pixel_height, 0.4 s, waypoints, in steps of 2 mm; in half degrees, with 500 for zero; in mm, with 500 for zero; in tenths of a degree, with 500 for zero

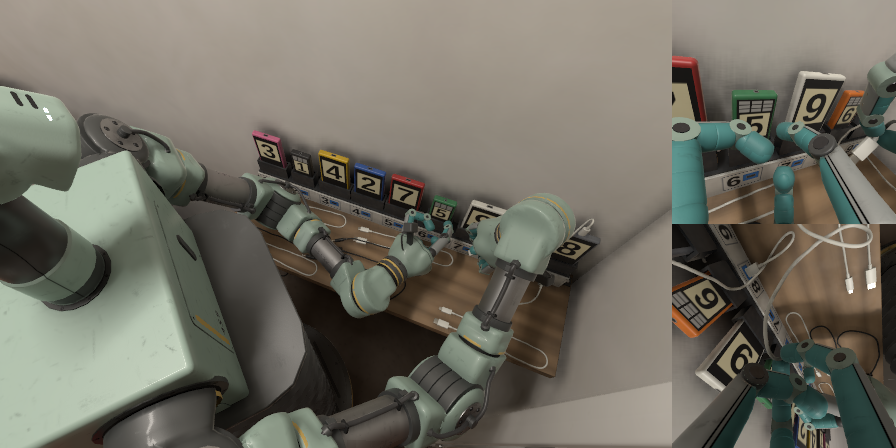R 253 734 333, -1 96 29, -98 5 -21, 13, tips 0 28 101, 7 1 141, -8 1 141. L 194 759 399, 74 13 66, 55 -67 -50, 9, tips 0 0 147, 16 -10 108, -17 -10 108. Base. Camera 1705, -4 88 48, 100 5 0

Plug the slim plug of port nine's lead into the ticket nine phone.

R488227507509455465487t500500500i490499495m510499495 L445223476506498498501t500500500i500500501m500500500 B500500500
